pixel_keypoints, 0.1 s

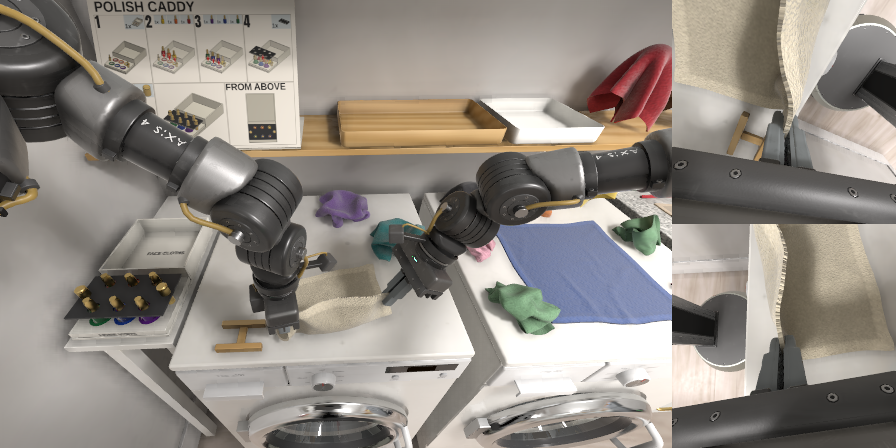R 102 143 548, -51 72 47, -25 -65 72, 3. L -96 184 516, -5 75 66, 26 64 -72, 3. Base. Head -3 41. Camera 558, 0 -75 -66

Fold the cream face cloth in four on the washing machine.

R585529542549600527546590521 L441566549447639529446629523 B500500500 E500500
